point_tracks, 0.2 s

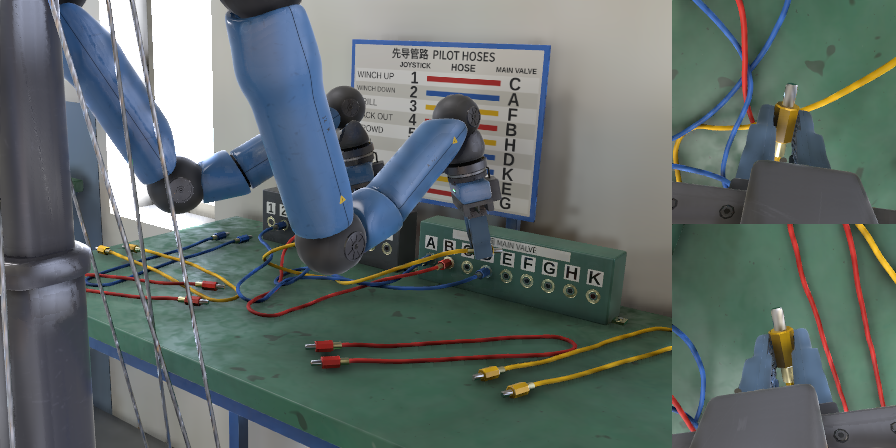R 242 41 1246, 23 94 25, 4 25 -97, 17. L 67 5 1366, 24 94 24, -4 25 -97, 17. Base. Camera 495, 2 -97 -25
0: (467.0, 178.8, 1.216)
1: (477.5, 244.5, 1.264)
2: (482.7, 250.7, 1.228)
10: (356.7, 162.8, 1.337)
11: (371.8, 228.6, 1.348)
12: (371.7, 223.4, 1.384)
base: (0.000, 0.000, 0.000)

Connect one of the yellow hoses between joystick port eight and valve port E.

0: (468.6, 178.2, 1.223)
1: (478.8, 244.4, 1.266)
2: (482.8, 247.8, 1.246)
10: (354.2, 161.1, 1.351)
11: (369.0, 224.7, 1.374)
12: (367.8, 221.9, 1.393)
